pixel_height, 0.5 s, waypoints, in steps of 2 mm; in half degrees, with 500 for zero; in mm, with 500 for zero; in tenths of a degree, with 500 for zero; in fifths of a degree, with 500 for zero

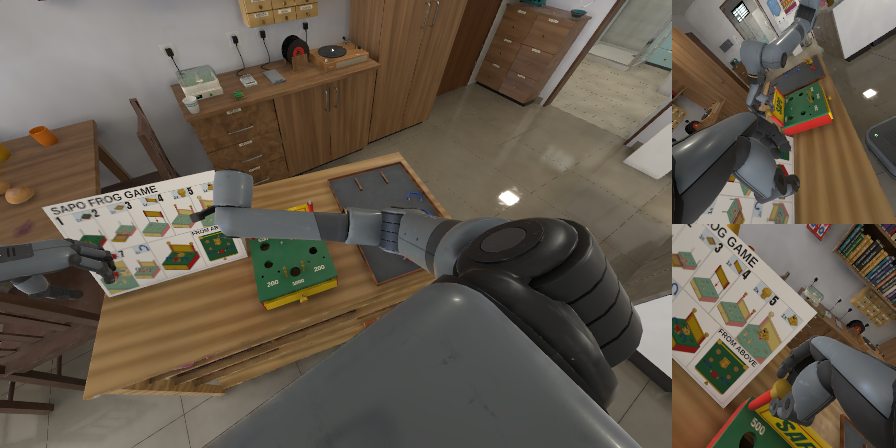R -273 543 422, -1 100 0, -49 -1 87, 29, tips 16 22 123, 25 68 124, 6 66 125, -14 42 56. L -468 439 176, 1 100 -1, -73 0 -68, 35, tips 17 -21 123, 26 -72 125, 6 -73 124, -15 -73 121. Base. Head -33 54. Camera 1596, 0 81 59, 100 0 0

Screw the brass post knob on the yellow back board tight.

R239215527501379499505t501500500i500503500m500506500r500497508 L090283579t500500500i500500500m500500500r500500500 B500500500 E500500
